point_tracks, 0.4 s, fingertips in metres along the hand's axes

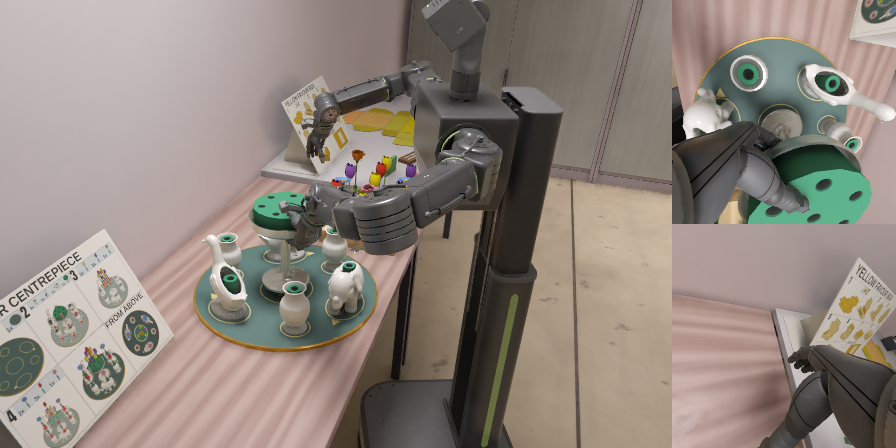R -65 -214 1963, 6 95 30, -38 -25 89, 81, tips 12 -20 98, 18 98 99, 3 98 100, -11 99 97, -24 96 80. L -110 5 1413, -48 -23 84, -7 -95 -31, 58, tips 12 -4 106, 17 -75 108, 4 -75 105, -10 -75 102, -24 -88 85. Base. Camera 864, 3 -88 -48
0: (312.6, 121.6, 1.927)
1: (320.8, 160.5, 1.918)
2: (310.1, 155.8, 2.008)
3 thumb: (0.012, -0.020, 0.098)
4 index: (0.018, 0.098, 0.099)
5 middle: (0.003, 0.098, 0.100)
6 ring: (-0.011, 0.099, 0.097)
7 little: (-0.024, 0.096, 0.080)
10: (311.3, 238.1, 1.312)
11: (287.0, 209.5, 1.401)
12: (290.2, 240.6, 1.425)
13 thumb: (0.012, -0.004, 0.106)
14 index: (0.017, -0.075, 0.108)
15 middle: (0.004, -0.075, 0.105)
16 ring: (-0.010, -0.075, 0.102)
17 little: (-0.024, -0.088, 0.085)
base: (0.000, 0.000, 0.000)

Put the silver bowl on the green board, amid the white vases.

0: (312.6, 121.5, 1.927)
1: (320.8, 160.5, 1.918)
2: (310.1, 155.7, 2.008)
3 thumb: (0.013, -0.019, 0.098)
10: (311.3, 246.3, 1.320)
11: (287.9, 220.3, 1.412)
12: (290.4, 245.2, 1.431)
13 thumb: (0.013, -0.043, 0.099)
14 index: (0.018, -0.060, 0.108)
15 middle: (0.004, -0.057, 0.102)
16 ring: (-0.010, -0.067, 0.102)
